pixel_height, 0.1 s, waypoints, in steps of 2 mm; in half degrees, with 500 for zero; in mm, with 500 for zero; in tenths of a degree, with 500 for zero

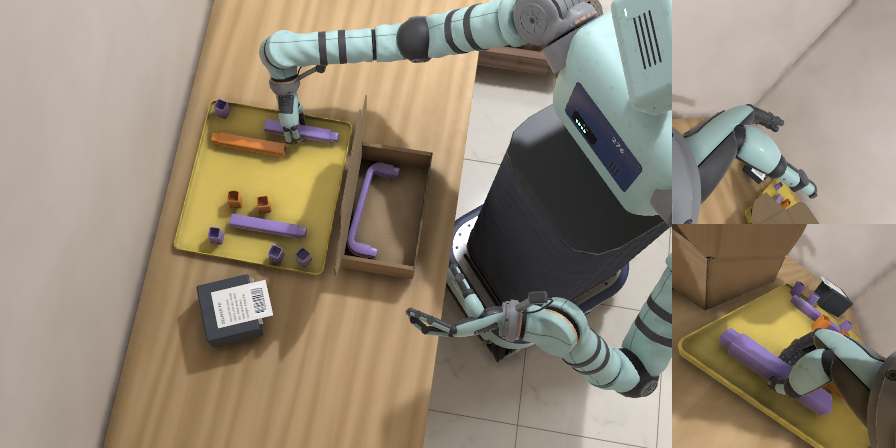R -114 1764 773, 22 97 -4, -19 0 -98, 20, tips 13 25 104, 17 57 105, 3 58 105. L 130 1345 307, -70 0 71, 71 -11 70, 81, tips 13 10 103, 18 -89 104, 3 -89 105. Base. Camera 2567, -2 95 30, 100 2 0

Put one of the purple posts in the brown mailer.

R300129403500499500485t503527488i499480493m500489496 L433291611500500500500 B500501499
